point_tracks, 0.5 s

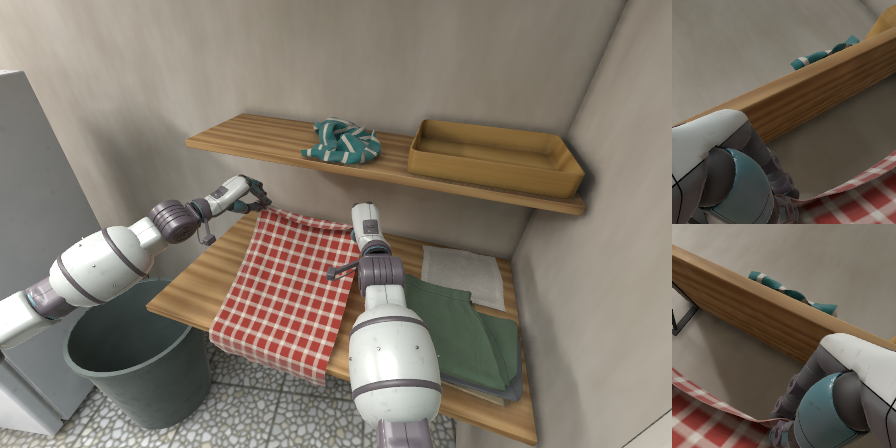R 62 2 857, -3 6 100, 1 -100 6, 0, tips 22 47 154, 30 63 155, 6 60 155. L -213 -65 930, 51 17 84, -42 91 7, 0, tips 21 -47 154, 31 -63 155, 6 -61 154. Base. Camera 1504, 2 -82 -57
0: (363.3, 220.9, 0.737)
1: (358.0, 227.4, 0.857)
2: (358.0, 220.0, 0.858)
3: (0.022, 0.047, 0.154)
4: (0.030, 0.063, 0.155)
5: (0.006, 0.060, 0.155)
10: (230.2, 190.5, 0.829)
11: (261.0, 204.0, 0.931)
12: (263.7, 197.8, 0.929)
13: (0.021, -0.047, 0.154)
14: (0.031, -0.063, 0.155)
15: (0.006, -0.061, 0.154)
base: (0.000, 0.000, 0.000)

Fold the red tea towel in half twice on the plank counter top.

0: (368.1, 218.3, 0.793)
1: (362.5, 223.4, 0.912)
2: (362.5, 216.5, 0.913)
3: (0.023, 0.065, 0.148)
4: (0.029, 0.051, 0.151)
5: (0.006, 0.055, 0.152)
10: (242.3, 189.7, 0.884)
11: (270.6, 201.5, 0.986)
12: (273.0, 195.6, 0.984)
13: (0.023, -0.066, 0.148)
14: (0.029, -0.051, 0.151)
15: (0.006, -0.058, 0.152)
